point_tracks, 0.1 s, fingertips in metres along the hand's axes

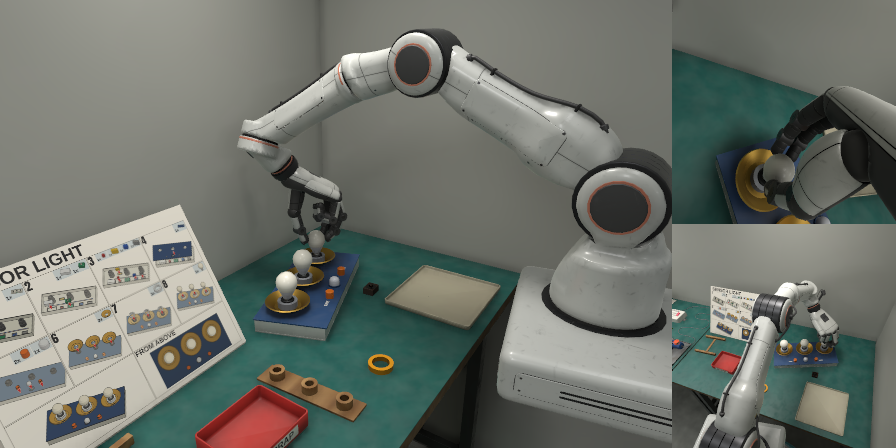R -51 25 1244, 1 92 38, 89 -18 42, 34, tips 20 37 176, 33 91 178, 8 95 177, -14 58 84, -30 58 76. Base. Camera 594, -1 -93 -37
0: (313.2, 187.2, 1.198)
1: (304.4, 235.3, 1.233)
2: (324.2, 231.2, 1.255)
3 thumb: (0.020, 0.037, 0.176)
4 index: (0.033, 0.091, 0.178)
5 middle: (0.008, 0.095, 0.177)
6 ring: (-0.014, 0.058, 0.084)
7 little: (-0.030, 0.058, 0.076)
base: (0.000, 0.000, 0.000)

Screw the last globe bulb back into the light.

0: (312.9, 187.4, 1.200)
1: (306.4, 234.1, 1.242)
2: (322.2, 232.9, 1.248)
3 thumb: (0.023, 0.055, 0.172)
4 index: (0.032, 0.084, 0.175)
5 middle: (0.008, 0.088, 0.175)
6 ring: (-0.015, 0.059, 0.081)
7 little: (-0.030, 0.059, 0.073)
